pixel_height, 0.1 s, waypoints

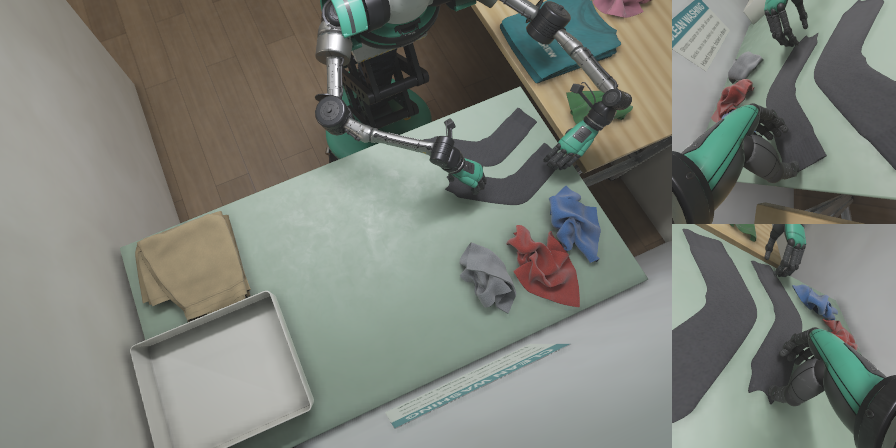R 373 1162 489, 3 100 -1, 99 -3 -16, 51, tips 15 14 125, 22 80 126, 4 80 126, -13 80 122, -27 82 110. L 671 1168 579, -2 100 -1, 69 3 72, 50, tips 15 -14 124, 21 -79 125, 4 -79 125, -12 -80 121, -28 -82 109. Base. Camera 1206, -2 96 29, 100 2 0

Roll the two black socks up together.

R462180035500499500499t500500499i500500500m500500500r500500500l500500500 L553154033500501500501t500500500i500500500m500499500r500499500l500500500 B500500500
